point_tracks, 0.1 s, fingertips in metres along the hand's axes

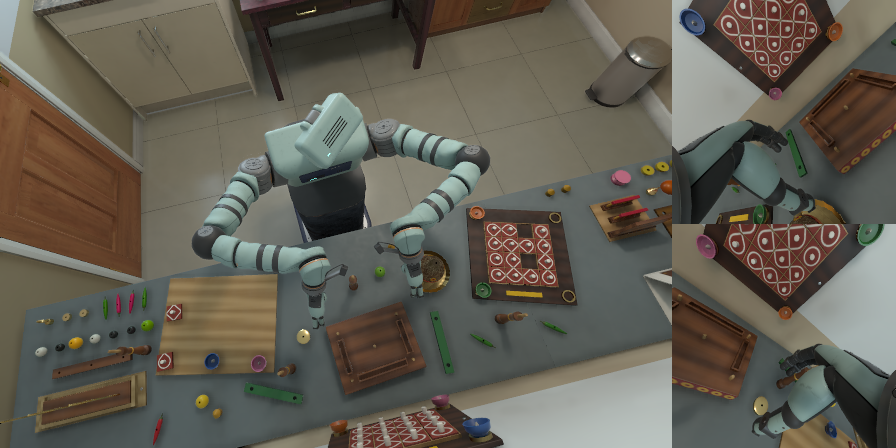R -42 251 930, 7 35 94, -10 94 -34, 67, tips 13 -1 105, 20 79 106, 6 79 106. L 217 171 942, 7 35 93, -35 -87 35, 67, tips 12 1 104, 20 -79 106, 5 -79 105. Base. Camera 1182, -7 -35 -94
0: (315.2, 304.2, 0.818)
1: (322.2, 293.6, 0.945)
2: (318.8, 324.0, 0.915)
3 thumb: (0.013, -0.001, 0.105)
4 index: (0.020, 0.079, 0.106)
5 middle: (0.006, 0.079, 0.106)
10: (414.5, 272.3, 0.830)
11: (401.8, 267.1, 0.957)
12: (414.4, 294.5, 0.926)
13 thumb: (0.012, 0.001, 0.104)
14 index: (0.020, -0.079, 0.106)
15 middle: (0.005, -0.079, 0.105)
base: (0.000, 0.000, 0.000)

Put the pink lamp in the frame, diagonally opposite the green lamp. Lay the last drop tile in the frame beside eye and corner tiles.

0: (316.3, 303.8, 0.817)
1: (323.0, 293.2, 0.945)
2: (319.6, 323.8, 0.915)
4 index: (0.020, 0.079, 0.105)
5 middle: (0.005, 0.079, 0.106)
10: (415.7, 271.9, 0.830)
11: (402.7, 266.8, 0.958)
12: (415.3, 294.2, 0.927)
13 thumb: (0.012, 0.000, 0.105)
14 index: (0.020, -0.079, 0.105)
base: (-0.006, -0.019, -0.030)
